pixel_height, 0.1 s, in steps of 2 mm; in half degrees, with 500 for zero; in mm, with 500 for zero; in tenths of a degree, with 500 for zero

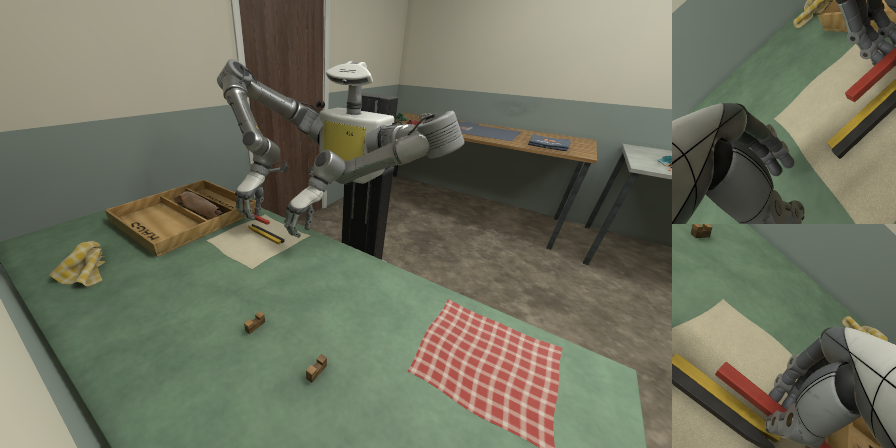R -282 518 961, 0 100 1, -55 0 -84, 9, tips 16 35 135, 25 61 135, 6 60 135, -12 58 132. L -104 517 869, 0 100 0, 75 0 67, 36, tips 14 -25 134, 24 -76 136, 6 -77 135, -12 -77 131. Base. Camera 1410, 1 50 87, 100 -3 0

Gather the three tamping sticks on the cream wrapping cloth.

R258218442500500500491t496519494i498492497m499493496r500498499 L305229446500503500501t500500500i500500500m500500500r500500500 B500500500
